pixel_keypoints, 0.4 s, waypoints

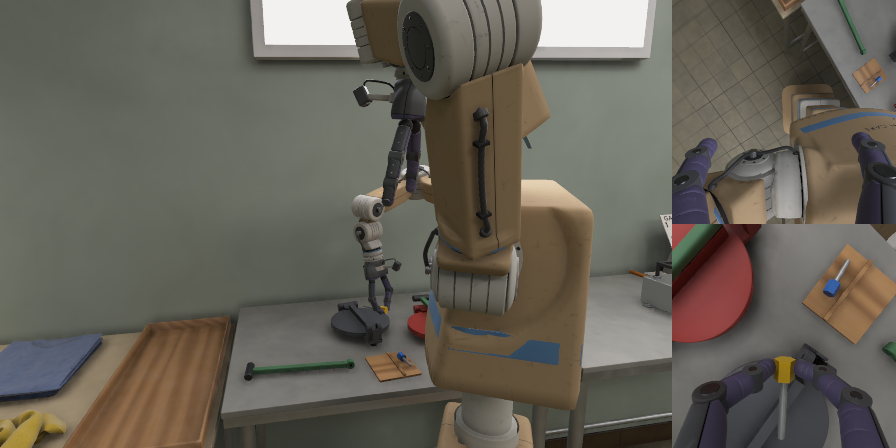R 142 251 1218, 20 98 5, -64 17 -75, 15, tips 0 -16 146, 0 16 146. L 94 -50 586, -10 97 24, 36 -19 91, 126, tips 0 75 146, 0 -74 147. Base. Camera 1473, -3 -98 -19

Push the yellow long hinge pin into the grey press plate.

R536549589543598596543602603t500510496i500485494 L576318501 B500500500
